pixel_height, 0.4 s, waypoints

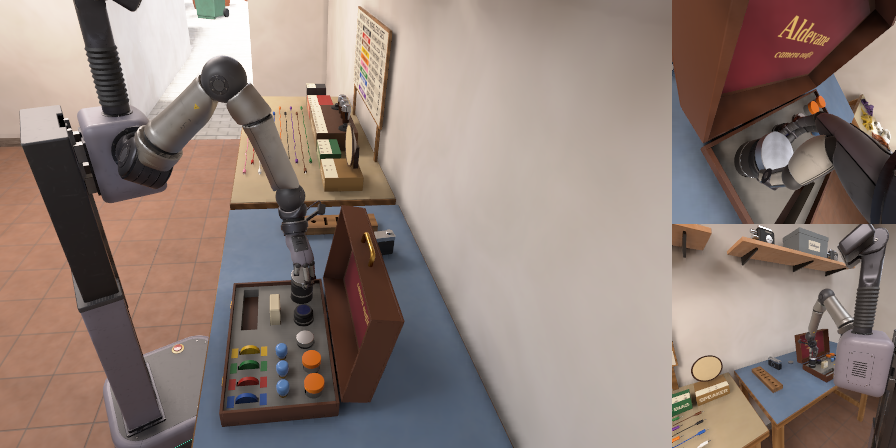R -53 694 805, -7 99 12, 37 14 -92, 50, tips 13 8 104, 20 69 105, 5 71 105, -8 35 47. Base. Camera 803, 2 56 83, 100 -4 0

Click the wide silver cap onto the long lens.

R302275102493500497485t500519498i499491499m500490498r500501499 B500500500
